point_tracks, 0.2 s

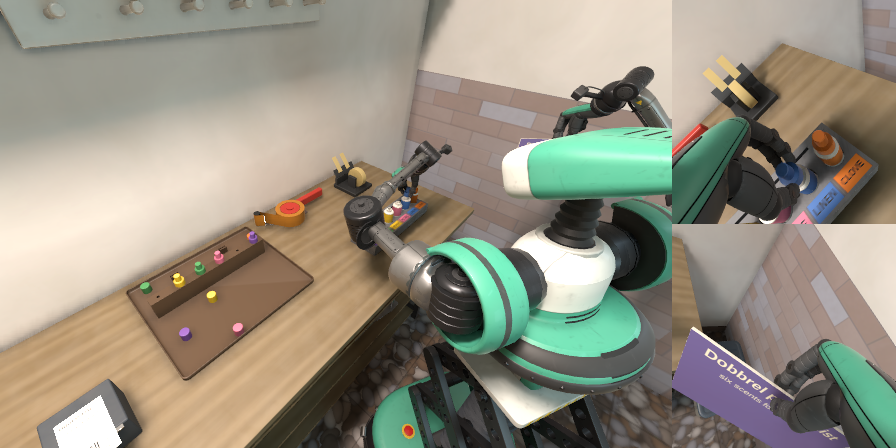R 676 -243 906, -1 77 63, -1 -63 77, 0, tips 16 39 124, 24 53 126, 6 52 125, -10 43 56, -22 42 51. L 263 -119 1107, 13 77 62, 50 50 -71, 18, tips 14 -29 124, 24 -63 125, 6 -62 125, -10 -43 56, -22 -42 51. Base. Camera 717, 2 -77 -63
0: (580.3, 101.5, 0.830)
1: (561.0, 143.9, 0.898)
2: (557.2, 141.1, 0.914)
3: (0.016, 0.039, 0.124)
4: (0.024, 0.053, 0.126)
5: (0.006, 0.052, 0.125)
6: (-0.010, 0.043, 0.056)
7: (-0.022, 0.042, 0.051)
10: (407.2, 161.4, 1.032)
11: (409.9, 192.9, 1.093)
12: (403.0, 188.6, 1.120)
13: (0.014, -0.029, 0.124)
14: (0.024, -0.063, 0.125)
15: (0.006, -0.062, 0.125)
16: (-0.010, -0.043, 0.056)
17: (-0.022, -0.042, 0.051)
base: (0.000, 0.000, 0.000)

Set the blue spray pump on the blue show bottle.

0: (580.3, 101.4, 0.830)
1: (561.0, 143.9, 0.898)
2: (557.2, 141.0, 0.914)
3: (0.017, 0.057, 0.117)
4: (0.022, 0.043, 0.122)
5: (0.006, 0.044, 0.121)
7: (-0.021, 0.042, 0.051)
10: (406.1, 161.3, 1.034)
11: (408.4, 192.0, 1.099)
12: (404.2, 189.4, 1.116)
13: (0.019, -0.052, 0.117)
14: (0.022, -0.050, 0.121)
15: (0.006, -0.053, 0.122)
16: (-0.011, -0.043, 0.056)
17: (-0.021, -0.041, 0.051)
